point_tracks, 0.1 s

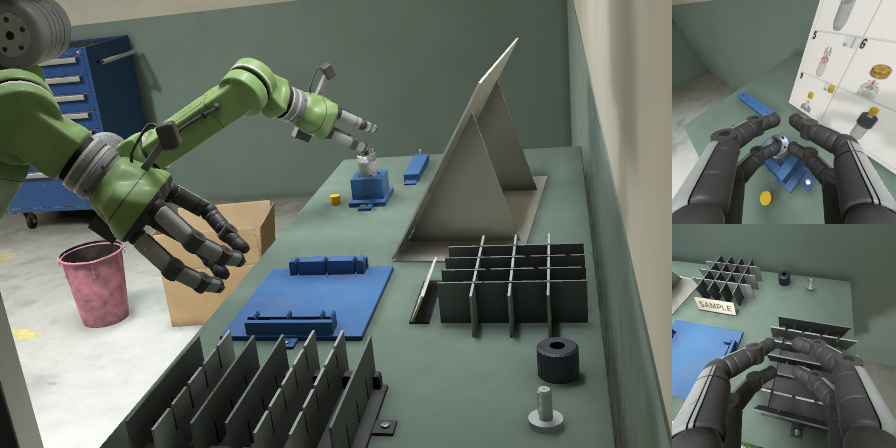R -116 40 865, 79 58 18, -2 33 -95, 17, tips 18 -16 146, 18 17 146, -18 17 146, -18 -17 146. L 49 -163 1511, 77 25 59, 48 37 -79, 9, tips 18 13 147, 18 -12 146, -18 -11 146, -18 12 146. Base. Camera 469, -12 -94 -32
0: (127.4, 194.0, 0.843)
1: (226.2, 255.3, 0.883)
2: (220.9, 268.5, 0.847)
3: (0.018, -0.016, 0.146)
4: (0.018, 0.017, 0.146)
5: (-0.018, 0.017, 0.146)
6: (-0.018, -0.017, 0.146)
10: (309.8, 112.2, 1.441)
11: (365.8, 135.8, 1.500)
12: (357.9, 131.3, 1.522)
13: (0.018, 0.013, 0.147)
14: (0.018, -0.012, 0.146)
15: (-0.018, -0.011, 0.146)
16: (-0.018, 0.012, 0.146)
base: (0.000, 0.000, 0.000)

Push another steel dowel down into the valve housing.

0: (130.4, 193.7, 0.844)
1: (228.7, 255.4, 0.883)
2: (223.5, 268.5, 0.848)
3: (0.018, -0.017, 0.146)
10: (312.3, 121.2, 1.450)
11: (367.5, 145.2, 1.509)
12: (359.8, 140.7, 1.531)
13: (0.018, 0.012, 0.146)
14: (0.018, -0.011, 0.146)
15: (-0.018, -0.018, 0.151)
16: (-0.018, 0.013, 0.146)
